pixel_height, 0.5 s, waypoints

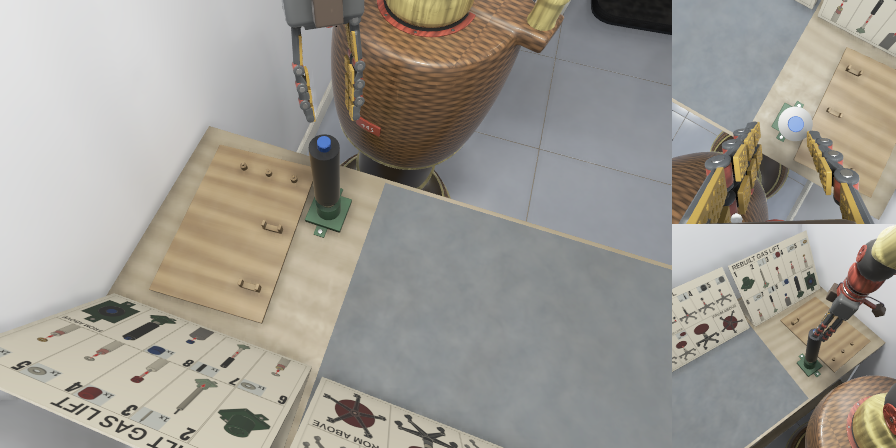R -13 437 383, 5 96 -26, -98 0 -21, 50. Camera 752, -1 92 40, 100 1 0

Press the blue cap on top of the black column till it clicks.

R339080337500500500500
